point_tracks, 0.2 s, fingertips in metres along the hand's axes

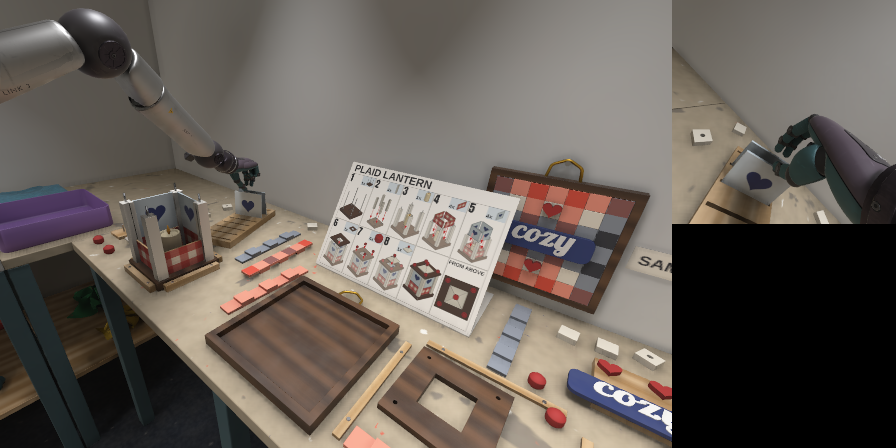R -304 -132 1072, 8 68 73, 30 -72 63, 12, tips 15 33 125, 24 60 125, 6 61 125, -10 40 66, -21 39 60. Base. Camera 466, 4 -91 -41
0: (234.4, 154.6, 0.985)
1: (243.3, 187.2, 1.062)
2: (247.8, 181.2, 1.082)
3 thumb: (0.015, 0.033, 0.125)
4 index: (0.024, 0.060, 0.125)
5 middle: (0.006, 0.061, 0.125)
6 ring: (-0.010, 0.040, 0.066)
7 little: (-0.021, 0.039, 0.060)
base: (0.000, 0.000, 0.000)

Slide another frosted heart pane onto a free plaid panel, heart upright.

0: (234.6, 155.7, 0.986)
1: (243.5, 188.1, 1.063)
2: (248.1, 182.0, 1.084)
4 index: (0.024, 0.061, 0.125)
6 ring: (-0.010, 0.040, 0.065)
7 little: (-0.021, 0.039, 0.059)
